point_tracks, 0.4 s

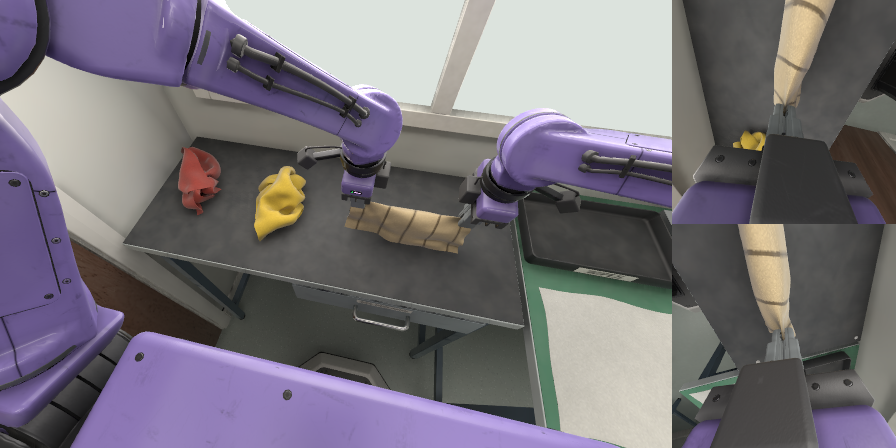R 250 -9 526, 3 40 92, 22 -90 38, 5. L 45 -49 550, 3 41 91, -21 89 -39, 5. Base. Head 12 58. Camera 1357, 0 -53 -85
0: (499.6, 185.0, 0.416)
1: (466.8, 224.2, 0.521)
2: (467.2, 212.4, 0.530)
10: (361.1, 161.6, 0.441)
11: (356.5, 203.9, 0.545)
12: (358.8, 193.1, 0.555)
base: (0.000, 0.000, 0.000)
head: (0.211, 1.013)

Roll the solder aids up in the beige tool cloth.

0: (527.1, 187.2, 0.411)
1: (488.5, 224.8, 0.517)
2: (488.8, 211.8, 0.527)
10: (385.6, 163.5, 0.436)
11: (376.7, 204.2, 0.542)
12: (378.9, 192.3, 0.552)
